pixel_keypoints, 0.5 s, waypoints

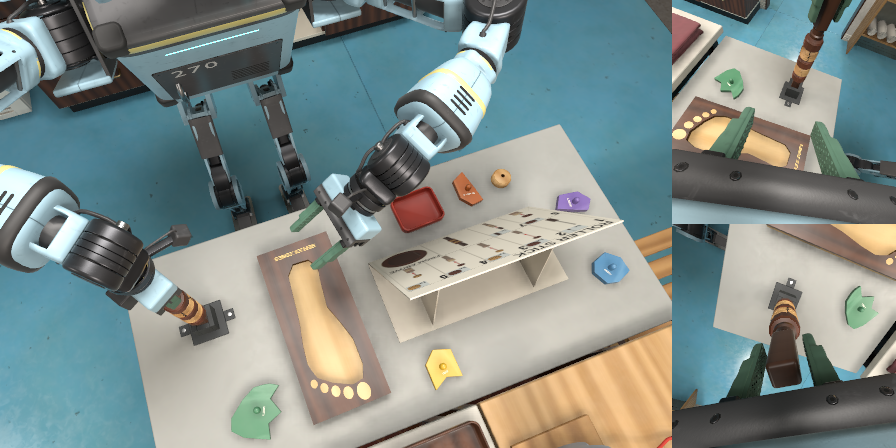R -287 113 774, 0 36 93, 80 56 -21, 42. L -46 34 791, -67 58 46, -49 -81 32, 66. Base. Camera 1052, 0 -37 -93

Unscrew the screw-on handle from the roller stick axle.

R298572499319591496334609503 L520465501 B500500500
